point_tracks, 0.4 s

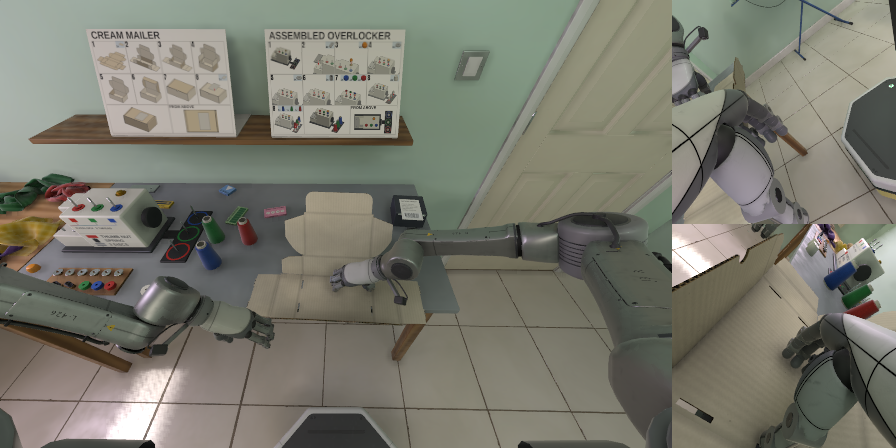R 53 202 738, -2 53 85, -100 -8 2, 85, tips 11 1 133, 23 104 134, 6 100 135, -11 95 132. L -229 304 613, 6 70 71, -100 3 5, 87, tips 10 0 134, 24 -103 136, 6 -103 135, -12 -102 131. Base. Head 0 46. Camera 1447, 0 -70 -72
0: (355.6, 274.3, 0.637)
1: (368.7, 289.2, 0.737)
2: (335.1, 286.2, 0.740)
3: (0.011, 0.001, 0.133)
4: (0.023, 0.104, 0.134)
5: (0.006, 0.100, 0.135)
6: (-0.011, 0.095, 0.132)
10: (229.2, 321.7, 0.527)
11: (226.7, 340.4, 0.616)
12: (266.9, 340.3, 0.610)
13: (0.010, 0.000, 0.134)
14: (0.024, -0.103, 0.136)
15: (0.006, -0.103, 0.135)
16: (-0.012, -0.102, 0.131)
base: (0.000, 0.000, 0.000)
head: (0.002, 0.801)

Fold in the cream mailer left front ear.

0: (354.8, 276.1, 0.645)
1: (368.9, 290.3, 0.744)
2: (336.7, 288.1, 0.749)
3: (0.011, 0.002, 0.134)
4: (0.025, 0.100, 0.136)
5: (0.006, 0.099, 0.135)
10: (250.4, 288.1, 0.583)
11: (245.3, 309.6, 0.672)
12: (282.2, 309.3, 0.666)
13: (0.010, -0.001, 0.134)
14: (0.024, -0.102, 0.136)
15: (0.006, -0.102, 0.135)
16: (-0.011, -0.103, 0.131)
